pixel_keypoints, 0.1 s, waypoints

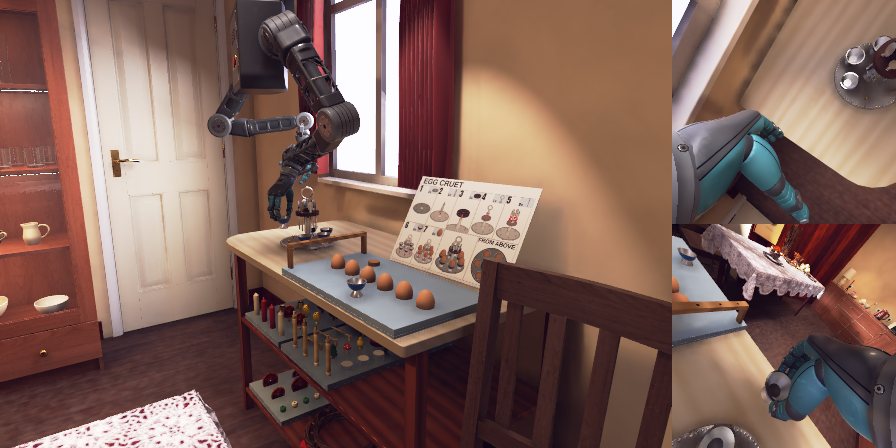R -182 -27 1574, 1 98 21, -53 18 -83, 42, tips 15 18 124, 24 76 125, 6 75 125, -10 41 60. L -188 -220 1954, -69 72 6, -71 -65 -29, 96, tips 15 12 123, 21 -106 124, 4 -106 125, -13 -107 122. Base. Camera 436, -1 -98 -21

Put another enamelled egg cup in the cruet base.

R438436547444483542436487551t500505499i499497499m500498499r500500500 L474391500445408500465435500t500500500i500500500m500500500r500500500 B500500500
